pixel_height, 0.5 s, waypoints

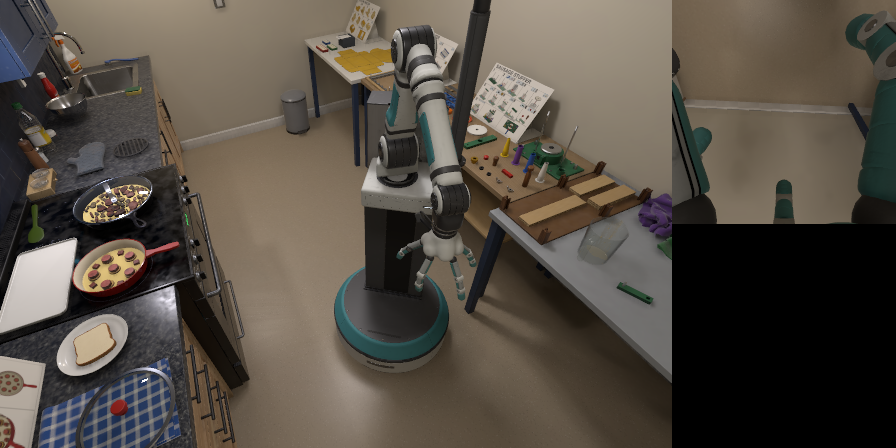R 220 799 627, 0 100 0, 88 0 -47, 158, tips 0 -106 137, 74 -23 147, 58 81 142, -58 81 142, -74 -24 147. Base. Camera 1125, -5 70 72, 100 7 0

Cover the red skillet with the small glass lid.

R436268327t500500500i500500500m500500500r500500500l500500500 B535476460
